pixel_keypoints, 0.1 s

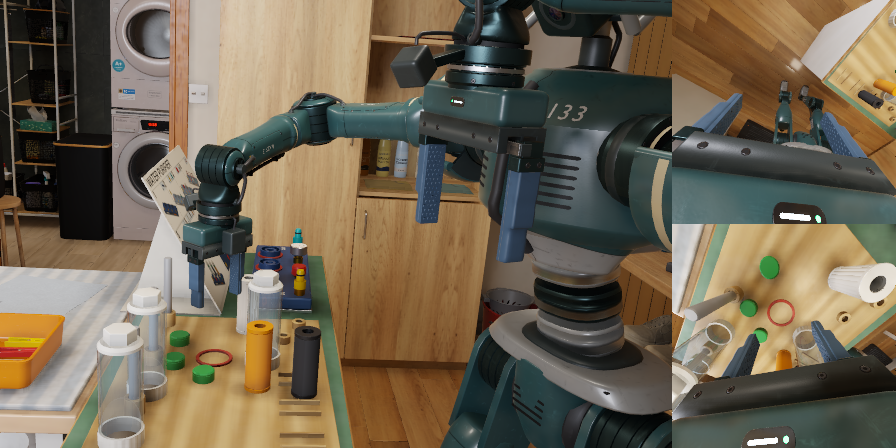R -192 111 1075, -7 96 26, 59 -17 79, 74. L 113 2 577, -7 96 25, -43 -26 86, 110. Base. Camera 515, 7 -96 -25

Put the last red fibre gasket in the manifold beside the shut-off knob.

R381534503357651503399627503 L645293501 B500500500
